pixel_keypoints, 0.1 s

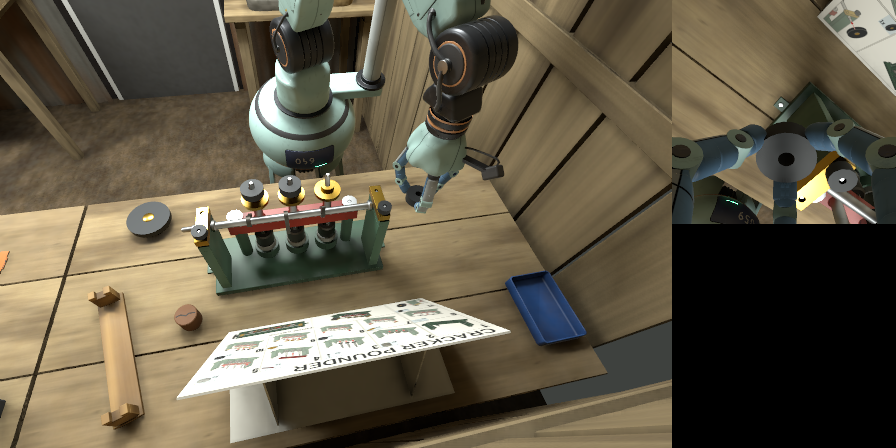R 153 -55 586, -3 57 82, -93 28 -23, 33, tips 0 -22 147, 22 12 146, -22 14 146. Base. Camera 685, 4 -57 -82

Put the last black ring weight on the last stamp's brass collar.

R563350475559428478540436483t500522489i473487485m526482484 B500500500
